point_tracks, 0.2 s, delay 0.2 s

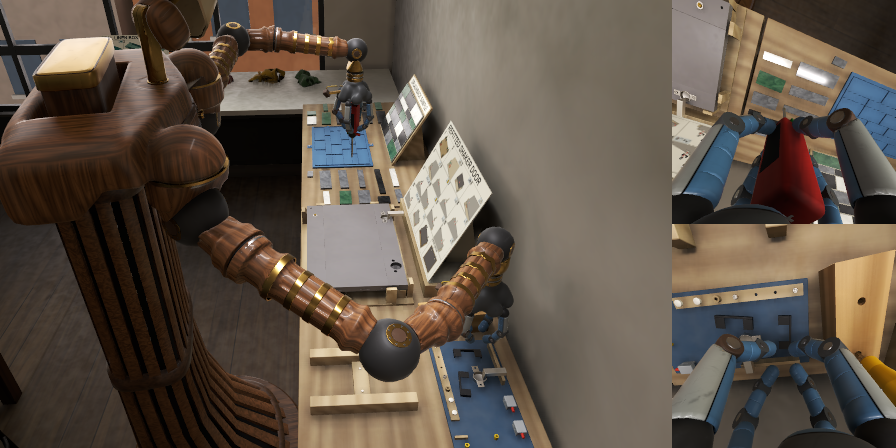R 365 278 1346, 1 82 57, 74 -39 54, 33, tips 0 -29 178, 25 -2 178, 2 24 178, -26 2 179. L 65 -365 1957, -1 82 57, -93 -23 30, 35, tips 0 30 176, 27 -2 176, -1 -25 176, -27 1 176. Base. Camera 1097, -1 -82 -57
0: (483.7, 296.3, 1.277)
1: (470.4, 335.9, 1.332)
2: (482.7, 325.6, 1.360)
3: (0.000, -0.029, 0.178)
4: (0.025, -0.002, 0.178)
5: (0.002, 0.024, 0.178)
6: (-0.026, 0.002, 0.179)
10: (353.3, 94.9, 1.889)
11: (345.3, 124.4, 1.966)
12: (359.1, 126.9, 1.949)
13: (0.000, 0.030, 0.176)
14: (0.027, -0.002, 0.176)
15: (-0.001, -0.025, 0.176)
16: (-0.027, 0.001, 0.176)
base: (0.000, 0.000, 0.000)

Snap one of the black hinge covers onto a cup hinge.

0: (477.7, 301.8, 1.293)
1: (461.6, 343.5, 1.339)
2: (479.8, 327.8, 1.383)
3: (0.000, -0.040, 0.178)
4: (0.040, -0.002, 0.179)
5: (0.001, 0.040, 0.178)
6: (-0.040, 0.001, 0.179)
10: (353.3, 94.6, 1.888)
11: (347.2, 124.4, 1.963)
12: (357.3, 126.3, 1.950)
13: (0.000, 0.006, 0.162)
14: (-0.006, -0.001, 0.155)
15: (0.000, 0.005, 0.158)
16: (0.006, 0.002, 0.155)
